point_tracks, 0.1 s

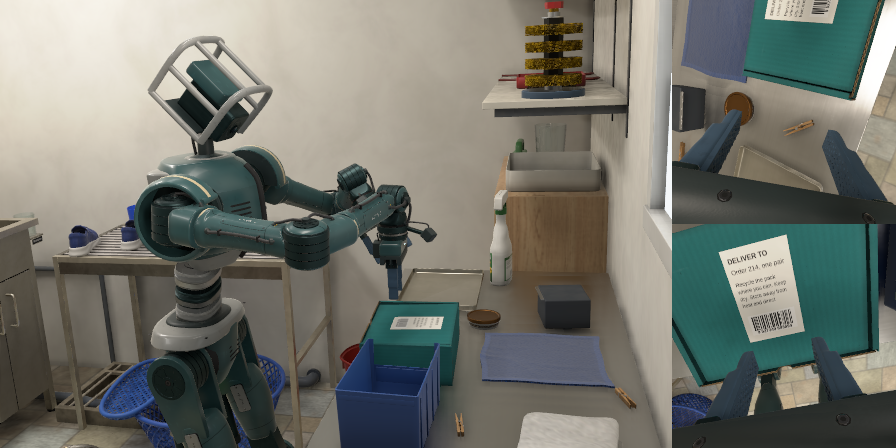R 134 147 1667, 6 97 23, -22 24 -95, 52. L 142 66 1842, 49 87 -10, -81 49 32, 77. Base. Camera 1598, -6 -97 -24
0: (392.4, 237.0, 1.639)
1: (396.8, 283.5, 1.701)
2: (392.3, 293.8, 1.633)
10: (368.2, 207.7, 1.854)
11: (375.7, 258.8, 1.857)
12: (408.4, 240.0, 1.826)
base: (0.000, 0.000, 0.000)

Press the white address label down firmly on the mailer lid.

0: (390.9, 218.9, 1.618)
1: (396.6, 264.1, 1.699)
2: (389.5, 279.2, 1.593)
10: (368.3, 207.8, 1.854)
11: (375.8, 258.9, 1.857)
12: (408.5, 240.0, 1.826)
